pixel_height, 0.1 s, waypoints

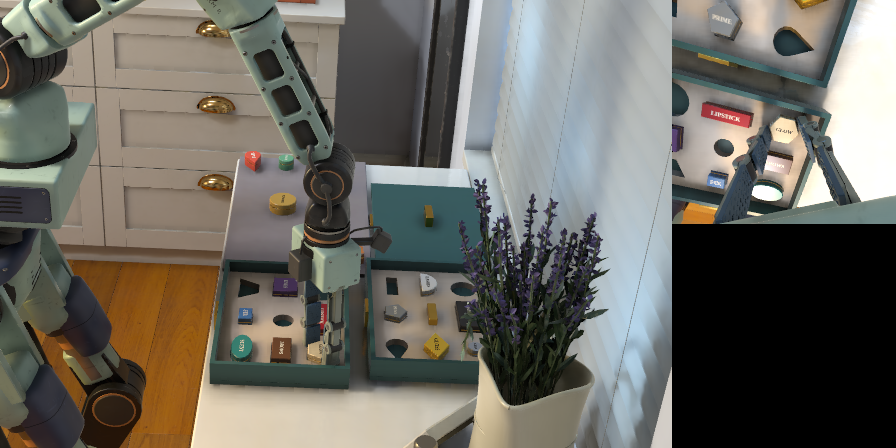R 30 971 1307, 1 100 0, 51 0 -86, 44. Base. Camera 1015, 3 51 86, 100 -5 0

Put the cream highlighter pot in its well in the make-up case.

R320341044500500500502 B500500500
